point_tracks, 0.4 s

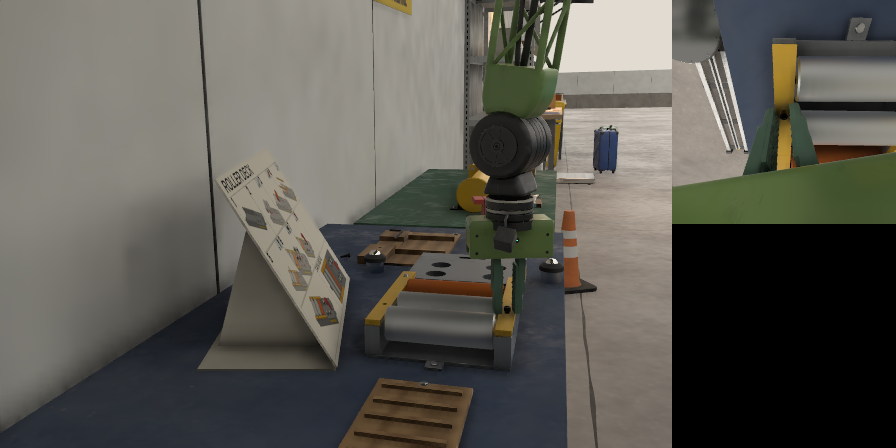R 242 128 959, 3 98 21, -100 2 5, 16. Base. Camera 384, -3 -98 -21
0: (507.7, 230.4, 0.935)
1: (518.8, 312.9, 0.958)
2: (493.2, 313.3, 0.960)
base: (0.000, 0.000, 0.000)

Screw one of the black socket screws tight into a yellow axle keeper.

0: (507.9, 229.7, 0.934)
1: (514.6, 309.7, 0.969)
2: (497.3, 315.2, 0.949)
